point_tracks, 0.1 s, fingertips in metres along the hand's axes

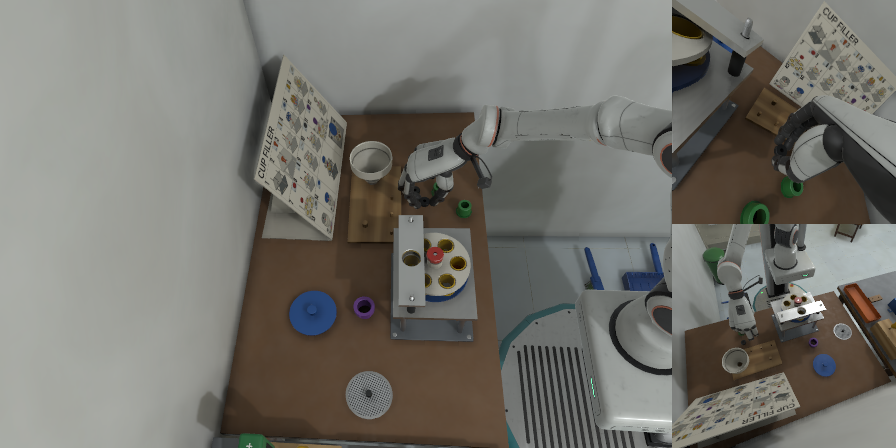R 232 -62 1337, 9 54 84, -98 -7 16, 19, tips 22 47 176, 33 87 178, 9 88 178, -14 60 80, -31 59 72. Base. Camera 1173, -10 -54 -84
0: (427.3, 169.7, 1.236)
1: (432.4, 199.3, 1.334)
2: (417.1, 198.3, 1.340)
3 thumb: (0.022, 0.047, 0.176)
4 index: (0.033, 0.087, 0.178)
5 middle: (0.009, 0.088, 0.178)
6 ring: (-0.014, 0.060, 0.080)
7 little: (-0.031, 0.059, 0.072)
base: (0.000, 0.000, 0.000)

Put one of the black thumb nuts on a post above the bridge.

0: (427.1, 162.1, 1.200)
1: (429.3, 193.5, 1.297)
2: (419.6, 191.6, 1.303)
3 thumb: (0.023, 0.057, 0.174)
4 index: (0.032, 0.081, 0.176)
5 middle: (0.009, 0.083, 0.176)
6 ring: (-0.015, 0.061, 0.079)
7 little: (-0.030, 0.059, 0.073)
